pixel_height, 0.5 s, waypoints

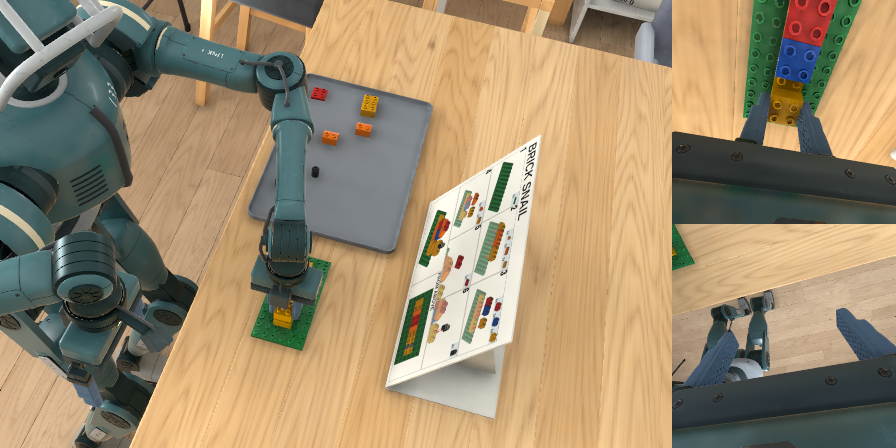R -206 915 438, 0 100 0, -28 0 -96, 110. L 9 1196 675, 0 100 0, 96 0 -26, 30. Base. Camera 1241, 7 81 58, 100 -8 0

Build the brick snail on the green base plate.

L284311034501500500470 B500500500
